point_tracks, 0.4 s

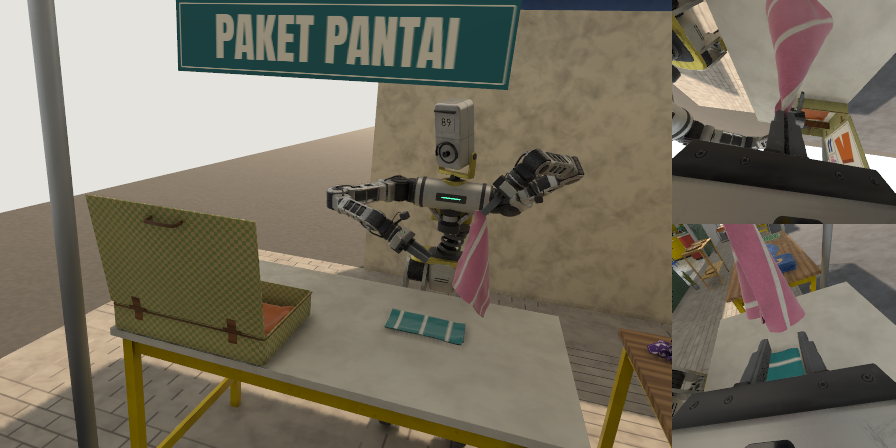R 299 108 1563, 79 58 -21, -41 24 -88, 39. L 471 -41 1478, -55 67 49, -48 22 -85, 3. Base. Camera 808, 6 -96 -28
0: (395.6, 234.3, 1.588)
1: (427.1, 253.0, 1.589)
2: (422.8, 258.2, 1.537)
10: (513.3, 182.5, 1.419)
11: (484.3, 210.6, 1.468)
12: (485.8, 209.1, 1.488)
base: (0.000, 0.000, 0.000)

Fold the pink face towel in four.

0: (395.6, 234.3, 1.588)
1: (427.1, 252.9, 1.589)
2: (422.8, 258.2, 1.537)
10: (513.3, 182.4, 1.419)
11: (484.3, 210.5, 1.469)
12: (485.8, 209.1, 1.487)
